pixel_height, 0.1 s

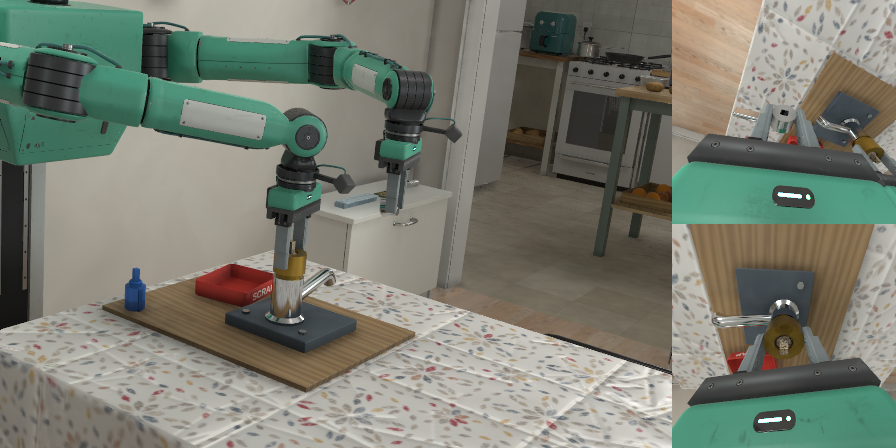R -31 457 1455, 0 100 0, -38 0 -92, 54. L 147 395 1639, 0 100 0, -35 0 -94, 33. Base. Camera 595, 3 26 97, 100 -10 0

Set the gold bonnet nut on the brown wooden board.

R289250148500500500490 L394203201500500500467 B500500500
